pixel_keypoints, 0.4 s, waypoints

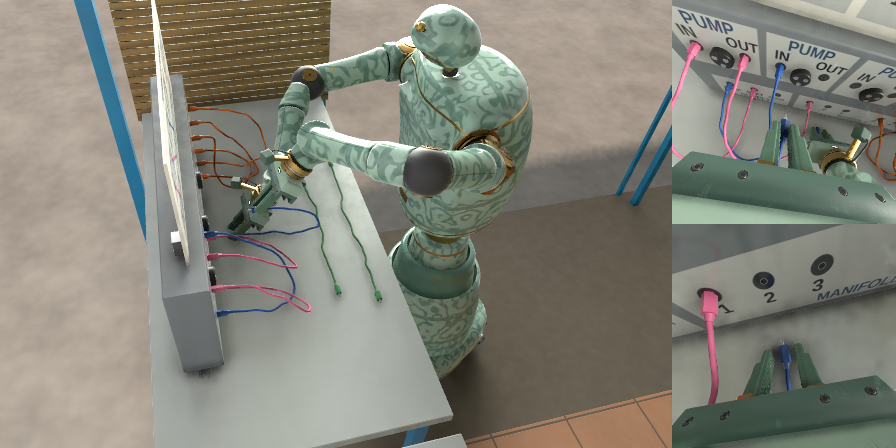R -276 19 1559, -65 63 42, -24 -70 67, 30. L -175 -42 1324, -64 64 42, -25 -70 67, 12. Base. Camera 1157, 3 -70 -71

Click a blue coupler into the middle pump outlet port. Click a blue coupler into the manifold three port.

R424468503399521503397502503 L455419500422468497424475503 B500500500
